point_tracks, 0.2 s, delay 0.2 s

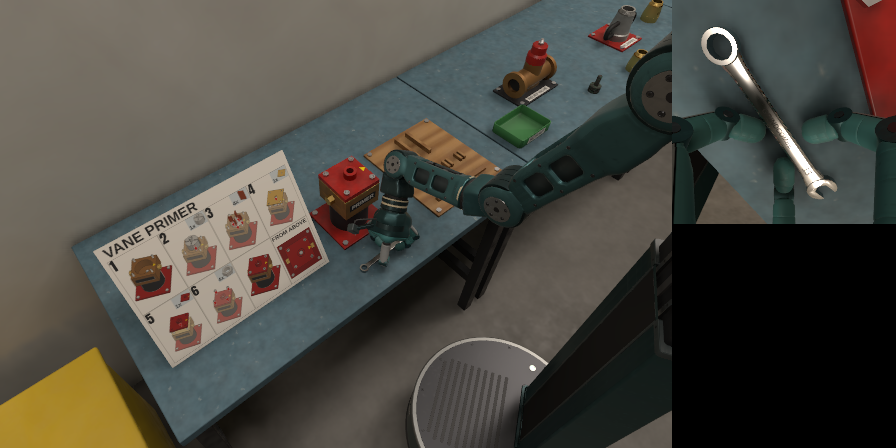R 129 68 1164, 2 62 78, 29 -75 59, 34, tips 0 -25 137, 21 12 136, -22 13 137. Base. Camera 950, -2 -62 -78
0: (390.5, 220.4, 1.070)
1: (384.5, 259.2, 1.148)
2: (389.4, 242.1, 1.180)
3: (0.000, -0.025, 0.137)
4: (0.021, 0.012, 0.136)
5: (-0.022, 0.013, 0.137)
base: (0.000, 0.000, 0.000)

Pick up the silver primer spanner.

0: (390.5, 220.4, 1.070)
1: (385.1, 257.0, 1.152)
2: (388.8, 244.3, 1.176)
3: (0.000, -0.018, 0.137)
4: (0.015, 0.008, 0.137)
5: (-0.015, 0.008, 0.137)
